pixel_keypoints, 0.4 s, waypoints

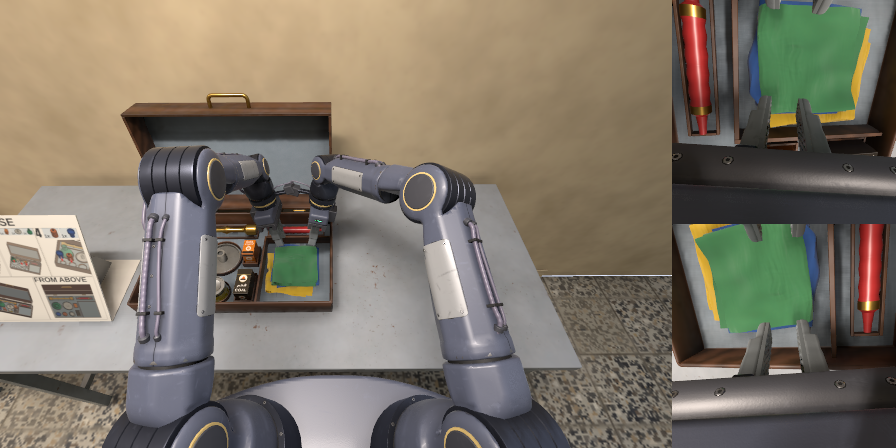R -66 38 861, -22 76 62, 1 -63 78, 24. L -160 41 867, 20 77 61, 0 62 -78, 24. Base. Head 0 52. Camera 800, 0 -62 -79

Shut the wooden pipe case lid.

R517468419500526436504503445 L414446414428507437431486441 B500500500
